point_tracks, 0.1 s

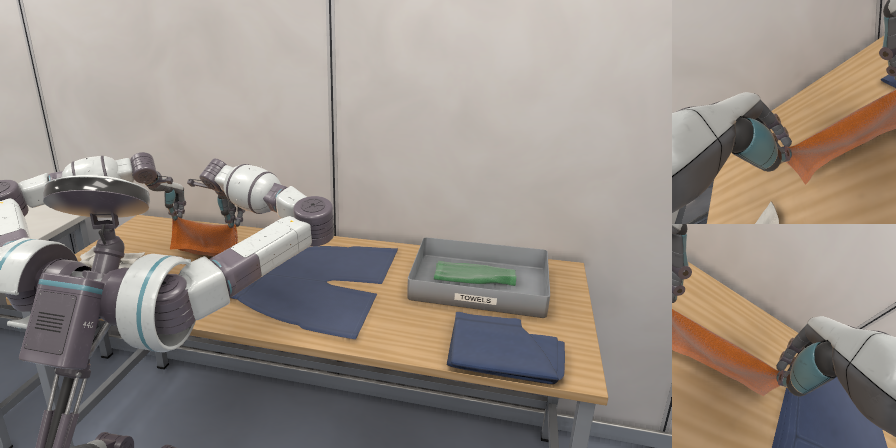R -380 -5 2139, 2 92 39, 31 -38 87, 0, tips 22 51 151, 30 71 154, 6 69 153. L -605 -34 2211, 3 92 40, -31 39 -87, 0, tips 23 -51 152, 30 -71 154, 6 -68 153. Base. Camera 1799, -2 -92 -40
0: (228.1, 190.6, 2.093)
1: (229.8, 222.5, 2.131)
2: (232.3, 220.5, 2.148)
3: (0.022, 0.051, 0.151)
4: (0.030, 0.071, 0.154)
5: (0.006, 0.069, 0.153)
10: (170.4, 184.1, 2.163)
11: (173.3, 215.1, 2.202)
12: (176.2, 213.1, 2.220)
13: (0.023, -0.051, 0.152)
14: (0.030, -0.071, 0.154)
15: (0.006, -0.068, 0.153)
base: (0.000, 0.000, 0.000)

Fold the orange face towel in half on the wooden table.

3: (0.022, 0.059, 0.148)
4: (0.030, 0.065, 0.151)
5: (0.006, 0.068, 0.152)
13: (0.023, -0.060, 0.149)
14: (0.030, -0.063, 0.151)
